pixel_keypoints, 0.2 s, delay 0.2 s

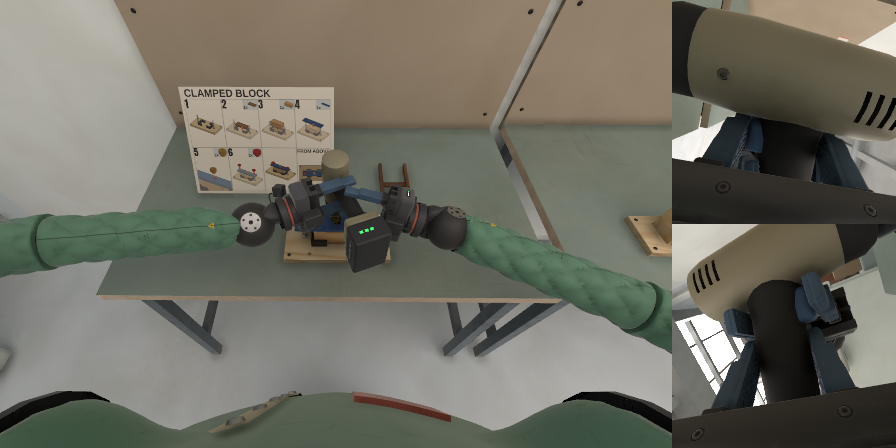R 25 -44 633, -97 -25 3, -16 70 69, 43. L 27 -68 658, 92 -33 21, -2 -58 -82, 54. Base. Head 0 54. Camera 1515, 0 -58 -81

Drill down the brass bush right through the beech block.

R567488509513450515508482507 L458480513511438519511468510 B500500500 E500500
